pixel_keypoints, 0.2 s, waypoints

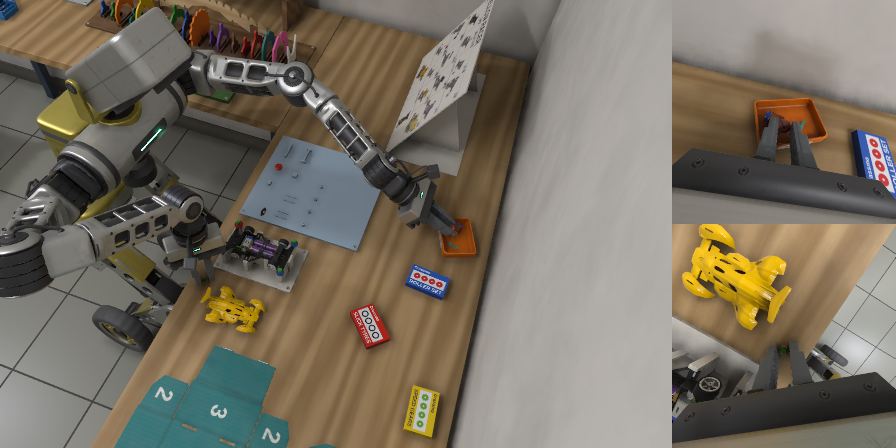R -280 112 1153, 3 72 70, -91 30 -27, 17. L 255 4 1242, 76 56 32, -33 76 -56, 17. Base. Camera 1034, 5 -58 -82

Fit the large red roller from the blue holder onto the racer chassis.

R356518500 L572456500609507504610496496 B500500500
